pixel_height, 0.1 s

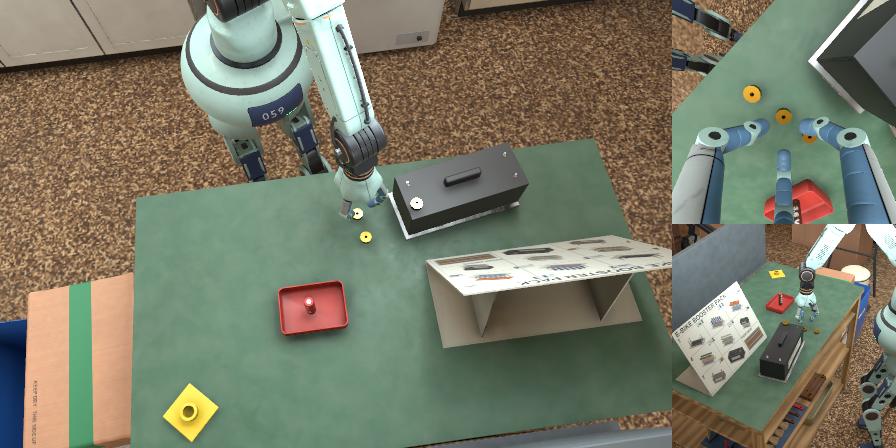R 16 1022 487, 0 100 0, 47 0 -88, 39, tips 0 -28 146, 24 14 146, -24 14 147. Base. Camera 1097, -3 92 39, 100 3 0

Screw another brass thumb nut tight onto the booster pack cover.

R357206051500473500499t500500500i500500500m499500500 B500500500
